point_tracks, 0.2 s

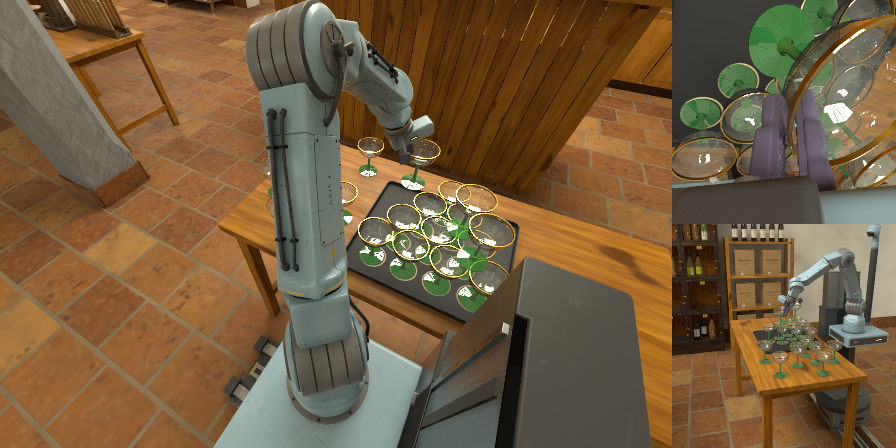R 187 -176 763, 38 53 75, 90 -39 -18, 7. Base. Camera 706, 0 -64 -76
0: (395.5, 120.4, 0.672)
1: (400.7, 158.9, 0.765)
2: (410.3, 154.5, 0.760)
base: (0.000, 0.000, 0.000)

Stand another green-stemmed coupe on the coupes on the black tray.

0: (416.4, 122.2, 0.647)
1: (420.8, 161.2, 0.739)
2: (428.4, 157.7, 0.736)
